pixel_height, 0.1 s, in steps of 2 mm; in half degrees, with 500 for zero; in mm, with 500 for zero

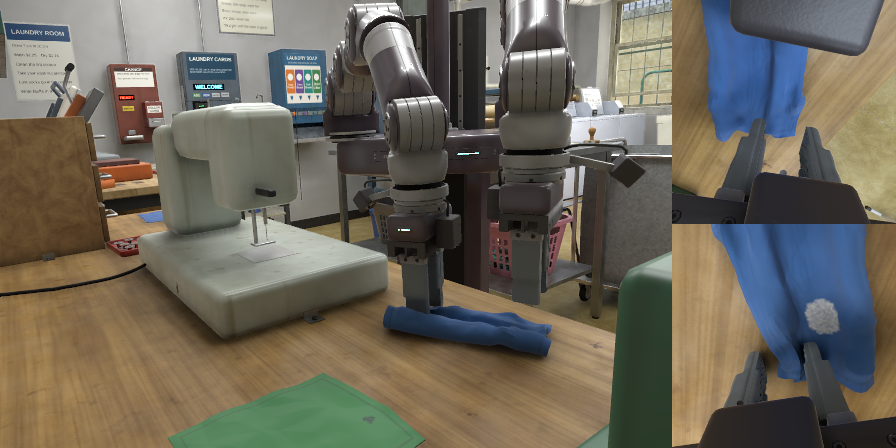R 101 233 576, 3 100 0, -54 1 -84, 35. L 211 196 517, 0 100 0, 54 0 84, 32. Camera 1029, -1 21 98, 100 6 0

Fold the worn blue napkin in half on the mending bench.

R423302398500500500496 L529285416500500500500
